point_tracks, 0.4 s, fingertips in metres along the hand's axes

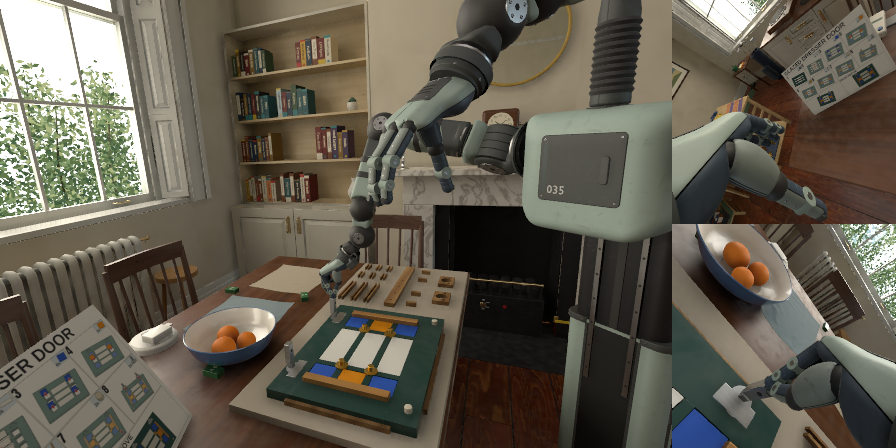R -12 202 1019, 7 97 23, -93 -2 37, 0, tips 12 34 104, 20 36 103, 6 39 104, -9 35 48. L 86 -39 394, 6 97 23, 90 -15 42, 81, tips 13 10 103, 18 -89 104, 3 -89 105, -11 -90 102. Base. Camera 539, -6 -97 -23
0: (328.0, 253.4, 0.991)
1: (334.2, 293.4, 1.015)
2: (327.8, 292.7, 1.022)
3 thumb: (0.012, 0.034, 0.104)
4 index: (0.020, 0.036, 0.103)
5 middle: (0.006, 0.039, 0.104)
6 ring: (-0.009, 0.035, 0.048)
10: (411.1, 72.9, 0.367)
11: (446.7, 183.3, 0.415)
12: (373.8, 193.3, 0.373)
13 thumb: (0.013, 0.010, 0.103)
14 index: (0.018, -0.089, 0.104)
15 middle: (0.003, -0.089, 0.105)
16 ring: (-0.011, -0.090, 0.102)
base: (0.000, 0.000, 0.000)

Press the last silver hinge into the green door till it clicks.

0: (330.1, 241.3, 0.986)
1: (336.3, 281.8, 1.009)
2: (329.8, 281.2, 1.017)
3 thumb: (0.013, 0.036, 0.104)
4 index: (0.020, 0.043, 0.105)
5 middle: (0.005, 0.043, 0.105)
6 ring: (-0.009, 0.035, 0.053)
10: (412.7, 71.7, 0.366)
11: (448.2, 182.3, 0.414)
12: (375.4, 192.2, 0.372)
base: (0.000, 0.000, -0.001)
